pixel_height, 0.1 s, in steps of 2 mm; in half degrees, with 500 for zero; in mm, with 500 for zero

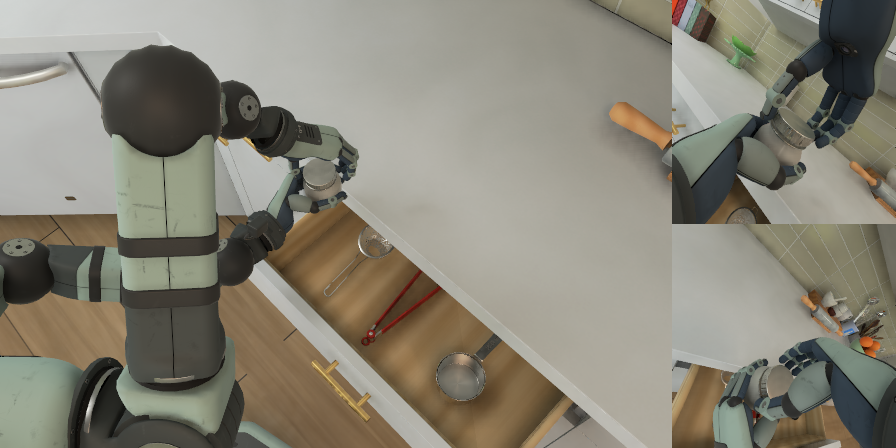R -76 724 502, 0 100 -1, 98 0 21, 56, tips 14 4 104, 18 71 105, 3 72 105, -11 71 102. L -55 763 496, 99 4 15, 16 -1 -99, 27, tips 14 -19 103, 17 -65 104, 3 -52 104, -10 -58 102. Camera 1758, -7 87 49, 100 8 0

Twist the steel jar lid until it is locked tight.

R321167517500500500501t498501500i500502500m500502500r500503500 L337184498500500500486t501487498i499511499m501500500r500500500
